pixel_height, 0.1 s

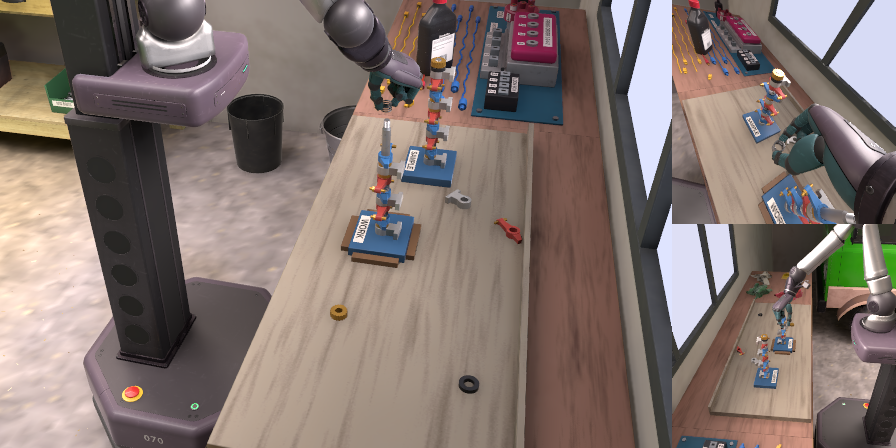R 93 620 1215, -11 96 26, 91 -1 41, 7, tips 16 31 124, 15 61 125, 6 45 63, -10 43 56, -22 42 51. Base. Camera 864, 0 59 81, 100 0 0

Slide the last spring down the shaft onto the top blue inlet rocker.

R387088290500491500493t501511497i502489497m500500500r500500500l501499500
